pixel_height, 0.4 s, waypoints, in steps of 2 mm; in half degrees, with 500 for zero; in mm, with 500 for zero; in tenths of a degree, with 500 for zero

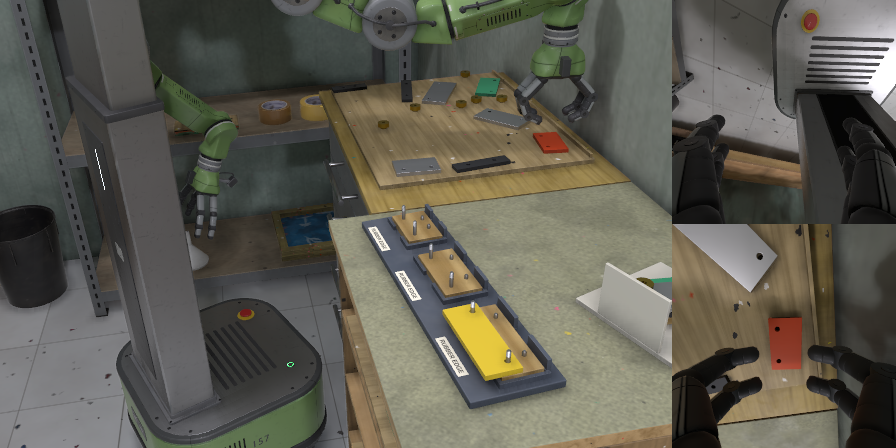R 382 536 1275, 0 100 0, 100 0 2, 47, tips 18 -32 131, 18 31 131, -18 31 131, -18 -32 131. L -416 913 1611, -36 91 -22, 54 0 -84, 126, tips 18 74 147, 18 -74 147, -18 -74 147, -18 74 147. Base. Camera 1465, -3 50 86, 100 5 0

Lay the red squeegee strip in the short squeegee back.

R548142440500500500501i500500500m500500500r500500500 L192221276 B500500500
